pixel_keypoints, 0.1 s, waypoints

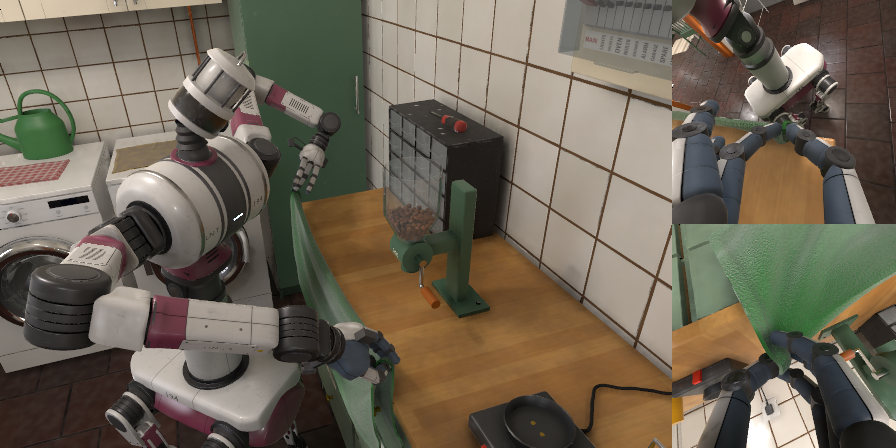R 88 255 920, 64 37 67, -23 -75 62, 0, tips 0 -4 145, 23 -6 143, 0 13 149, -23 -6 143. L -129 -119 1606, -45 88 -13, -33 -3 94, 2, tips 0 10 144, 23 -78 145, 0 -9 146, -23 -78 145. Camera 1640, -6 -87 -49

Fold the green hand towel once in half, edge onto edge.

R512686502556710502553695501t500514492i500500500m500485494r500500500 L479393499463443498464442504t500489495i500501500m500519491r500501500
